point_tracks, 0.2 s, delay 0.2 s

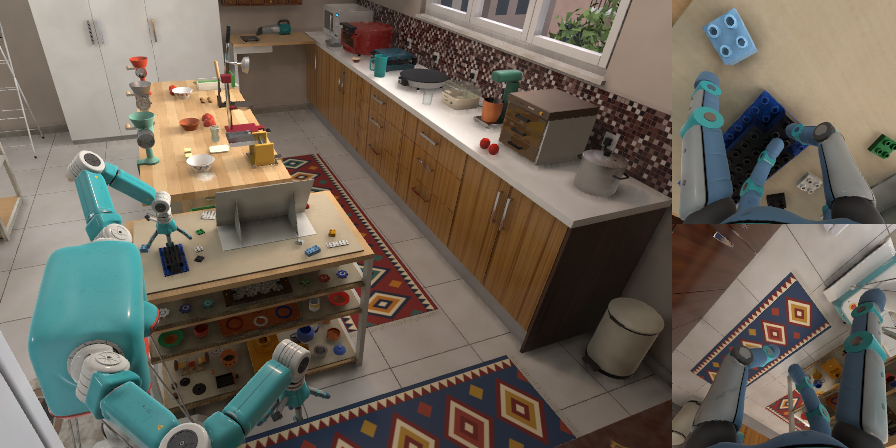R -110 488 1169, -3 82 57, -41 -53 74, 19, tips 0 -16 123, 92 0 112, 0 16 123, -96 0 109. L -702 80 1896, -8 77 63, -41 -60 68, 9, tips 0 12 122, 85 0 117, 0 -10 121, -85 0 117. Base. Camera 1202, 4 -83 -56
0: (291.5, 381.9, 1.100)
1: (295.2, 416.7, 1.154)
2: (290.0, 404.3, 1.183)
3: (0.000, -0.016, 0.123)
4: (0.092, 0.000, 0.112)
5: (0.000, 0.016, 0.123)
6: (-0.096, 0.000, 0.109)
10: (164.1, 219.8, 1.820)
11: (168.1, 239.8, 1.905)
12: (169.2, 244.0, 1.886)
13: (0.000, 0.012, 0.122)
14: (0.085, 0.000, 0.117)
15: (0.000, -0.010, 0.121)
16: (-0.085, 0.000, 0.117)
base: (0.000, 0.000, 0.000)

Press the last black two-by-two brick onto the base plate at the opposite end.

0: (291.6, 381.2, 1.101)
1: (295.2, 416.1, 1.155)
2: (290.1, 403.8, 1.184)
4: (0.096, 0.000, 0.108)
5: (0.000, 0.017, 0.124)
10: (164.1, 219.5, 1.820)
11: (167.8, 238.9, 1.908)
12: (169.3, 244.7, 1.881)
13: (0.000, 0.016, 0.123)
14: (0.096, 0.000, 0.109)
15: (0.000, -0.017, 0.124)
16: (-0.096, 0.000, 0.109)
